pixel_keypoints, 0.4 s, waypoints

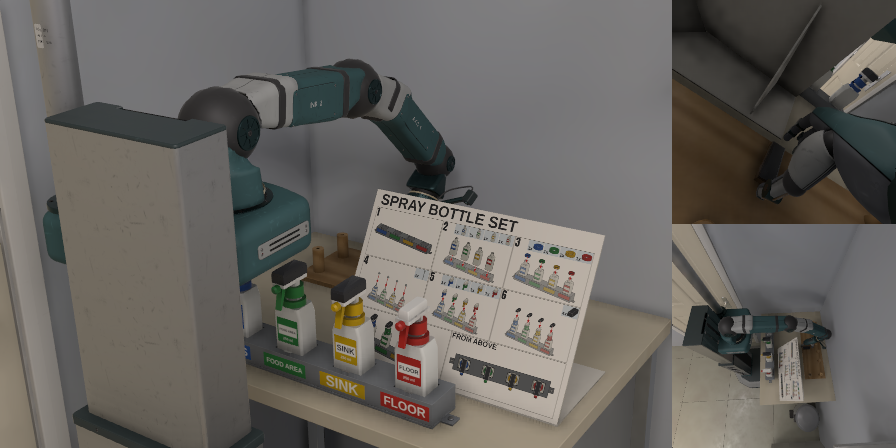R 152 109 1965, 12 95 30, -66 30 -68, 51, tips 15 2 124, 15 92 125, 6 44 74. Base. Camera 889, -4 -93 -38

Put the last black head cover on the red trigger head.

R572506503587585502567602504t500500500i500500500m500500500 B500500500
